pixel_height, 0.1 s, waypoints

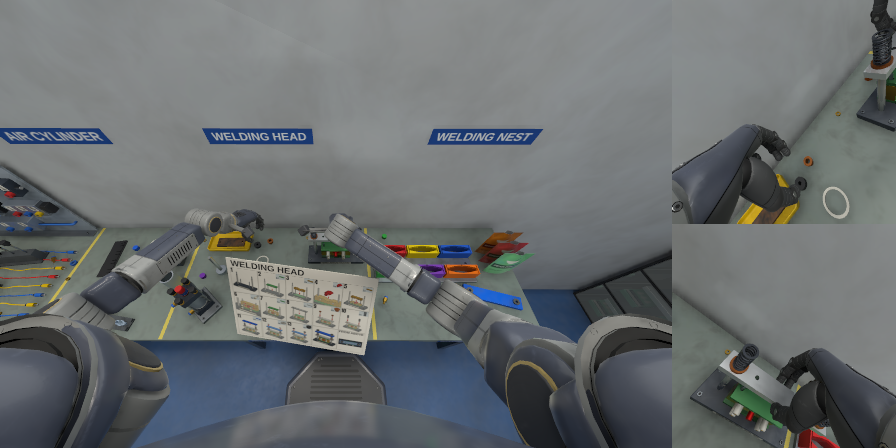R 1 674 427, 1 100 1, -1 -1 100, 25, tips 15 27 124, 23 66 125, 6 66 125, -10 43 56, -22 42 51. L -294 684 445, 0 100 -1, -32 -1 -95, 42, tips 15 -18 125, 23 -75 126, 6 -77 126, -10 -40 66, -22 -39 59. Base. Head 0 54. Camera 821, 0 81 58, 100 0 0

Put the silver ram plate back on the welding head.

R335239124500499500486t501521493i499490497m499490496r500500500l500500500 L254238070501517500491t500494500i500505499m500506499r500500500l500500500 B500500500 E500497
